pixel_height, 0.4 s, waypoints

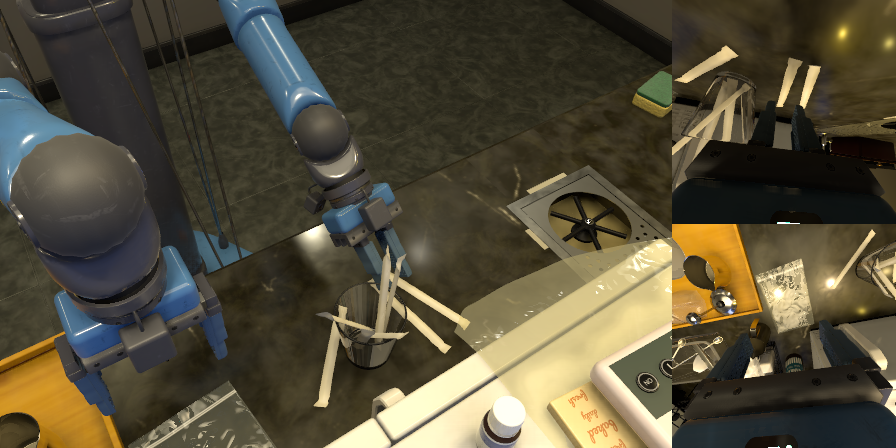R -158 499 259, 0 100 0, 86 0 51, 94. L 76 711 510, 45 72 -53, 76 0 65, 25. Camera 768, 0 76 65, 100 0 0

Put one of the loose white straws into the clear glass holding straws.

R160366269 L395288034500500500500
